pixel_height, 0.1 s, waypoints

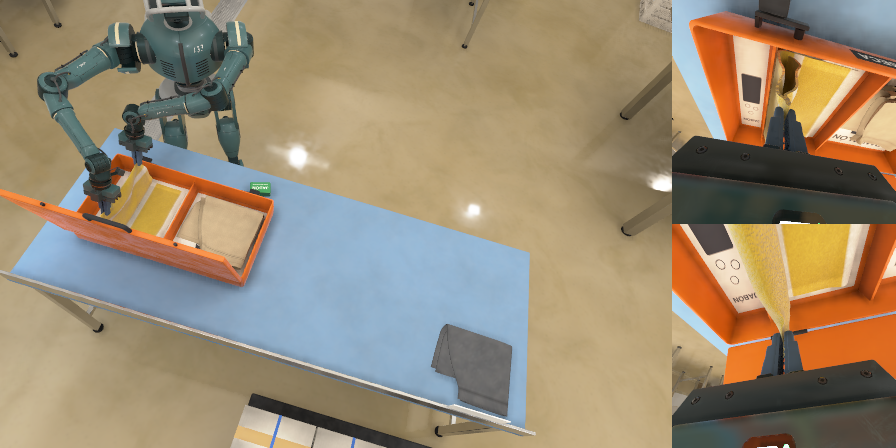R -656 1421 779, -10 93 -35, 97 0 -26, 4. L -593 1420 1011, -9 94 -32, 97 1 -26, 4. Base. Camera 1599, 12 87 48, 99 -14 0

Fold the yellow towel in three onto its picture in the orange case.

R107212175500499500498 L139162175498500500497 B500500500
